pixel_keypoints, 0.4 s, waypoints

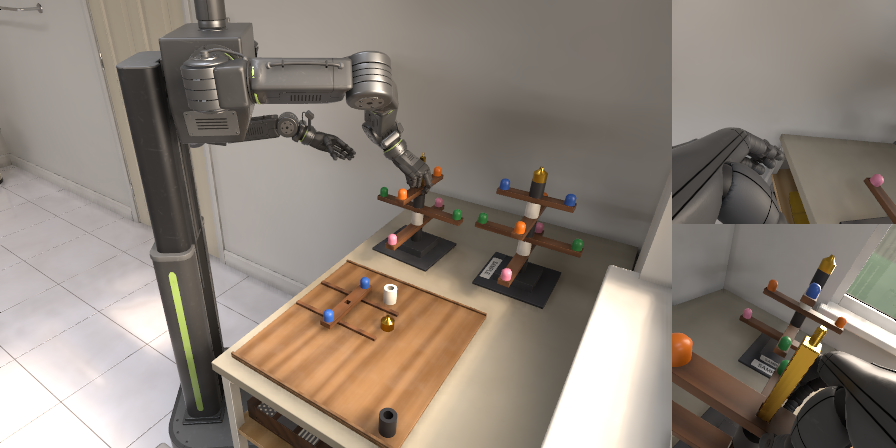R 225 -100 1285, 17 73 66, 78 30 -54, 23, tips 13 21 104, 20 56 105, 5 56 105, -8 36 47, -18 35 43. L 25 -219 1500, 65 72 -25, -58 26 -77, 81, tips 13 10 103, 18 -89 104, 3 -90 105, -11 -90 102, -24 -88 86. Base. Camera 742, -1 -87 -49

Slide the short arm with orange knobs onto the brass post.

R578393503576446499585450506t502518494i499490497m499491497r500500500l500500500 L483359500498400500516393500
